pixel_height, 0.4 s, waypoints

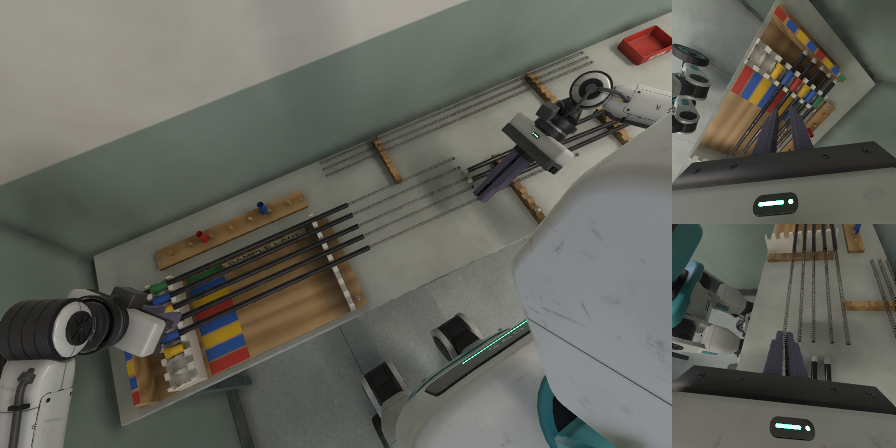R 264 706 351, -58 70 -42, -40 21 89, 6. L -349 606 84, -8 98 18, -93 -14 34, 20. Base. Camera 775, -7 92 38, 100 8 0

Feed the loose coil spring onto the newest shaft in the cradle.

R473197069500500500494 L165315168
